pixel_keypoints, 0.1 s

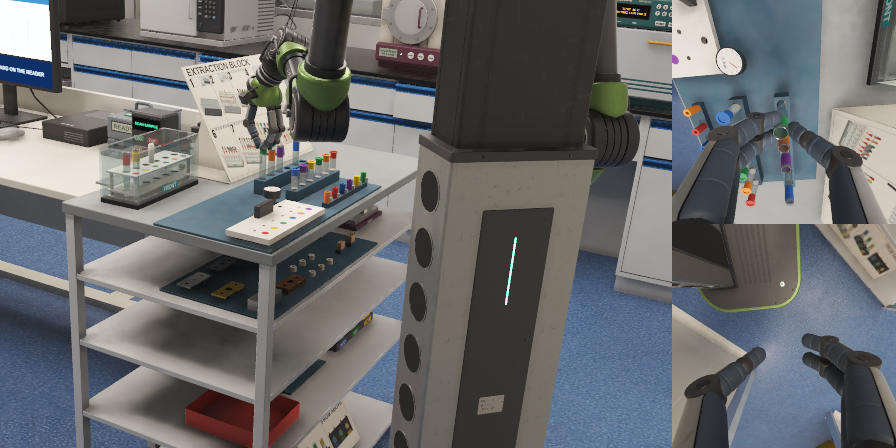R 362 195 1696, -6 94 33, -32 -33 89, 39, tips 0 -29 145, 12 28 147, -12 28 147. L -169 -187 1847, -6 94 33, -81 -24 54, 6, tips 0 11 145, 12 -11 147, -12 -11 146. Base. Camera 1435, 7 -94 -33

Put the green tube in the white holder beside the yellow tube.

R677558500677646498661626502t500500500 L420277492415354491421356493t500494498i500505498m500504498 B500500500
